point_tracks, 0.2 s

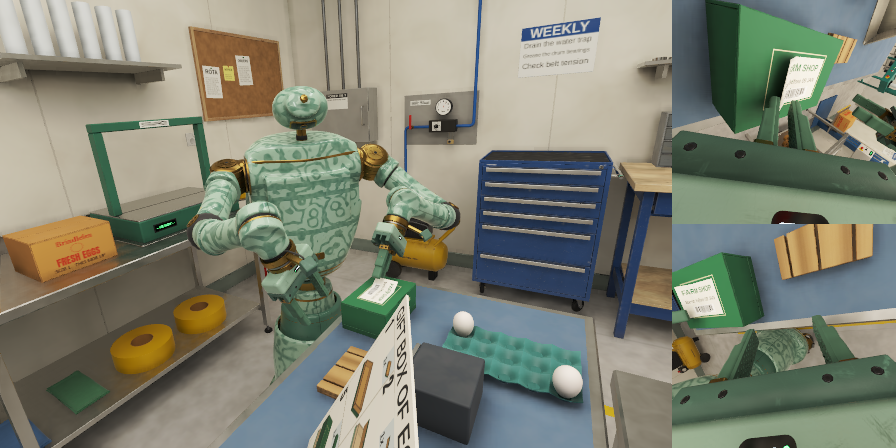R -46 166 740, 42 77 48, -45 63 -63, 66. L 107 127 906, -34 89 -30, -45 -43 -78, 12. Base. Camera 501, -6 -95 -31
0: (283.7, 261.8, 0.683)
1: (322.4, 288.4, 0.767)
2: (301.8, 321.0, 0.713)
10: (392.1, 230.8, 0.942)
11: (375.5, 271.7, 0.894)
12: (380.1, 275.9, 0.919)
base: (0.000, 0.000, 0.000)

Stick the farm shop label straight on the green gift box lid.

0: (283.6, 261.7, 0.683)
1: (322.3, 288.4, 0.767)
2: (301.7, 321.0, 0.713)
10: (392.2, 230.2, 0.942)
11: (375.5, 271.1, 0.894)
12: (380.2, 275.2, 0.919)
